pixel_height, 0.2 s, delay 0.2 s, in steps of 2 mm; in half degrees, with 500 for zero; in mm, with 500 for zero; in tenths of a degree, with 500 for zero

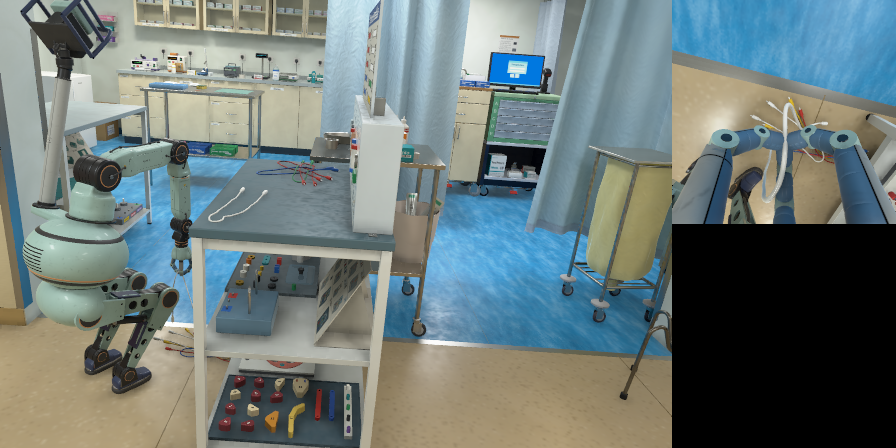R -650 1053 2163, -3 100 3, 95 4 -30, 0, tips 0 -7 133, 7 6 134, -4 3 133. Base. Camera 1336, 2 33 94, 100 -7 0

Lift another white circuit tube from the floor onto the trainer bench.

R182259176499512500500t500509494i488492490m511493491 B500500500
